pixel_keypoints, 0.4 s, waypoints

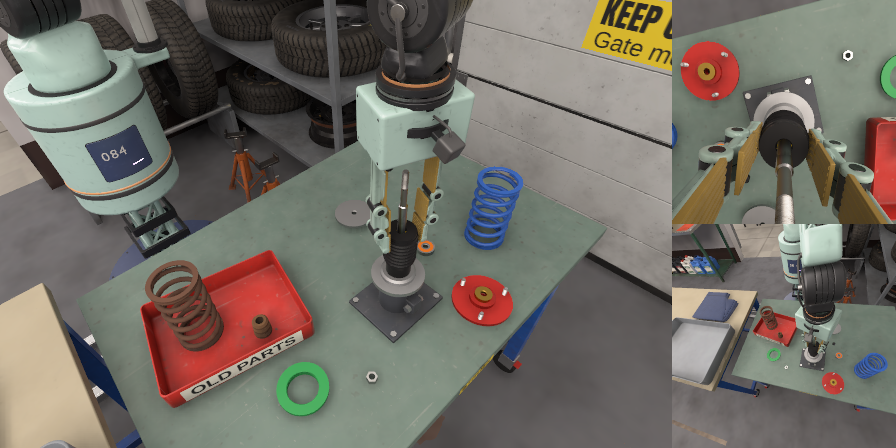R 105 10 634, 6 70 71, -94 28 -19, 52. Camera 665, -6 -70 -71

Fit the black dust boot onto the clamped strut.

R568425511589501512538525506
